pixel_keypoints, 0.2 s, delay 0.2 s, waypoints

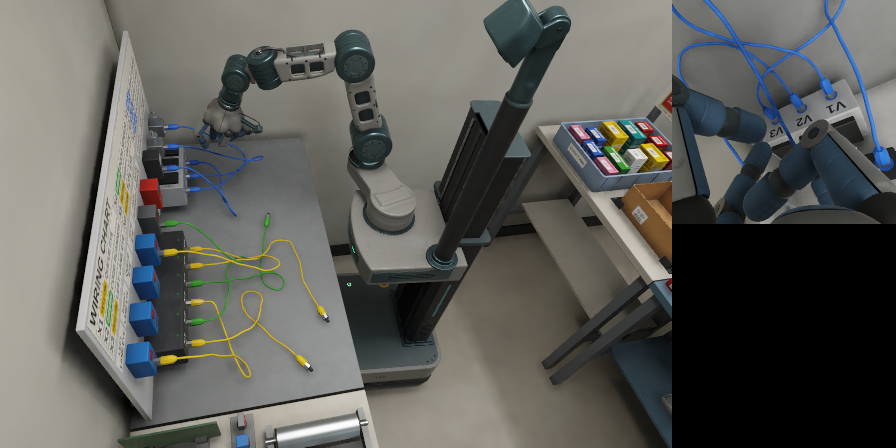R -348 -234 1308, -40 52 75, -84 13 -53, 43, tips 0 -31 128, -24 0 98, 0 30 158, -30 0 157. Base. Camera 1916, 10 -63 -77

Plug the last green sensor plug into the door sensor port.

R410377470415417474396411491t500500500i500500500m500500500r500500500 B500500500
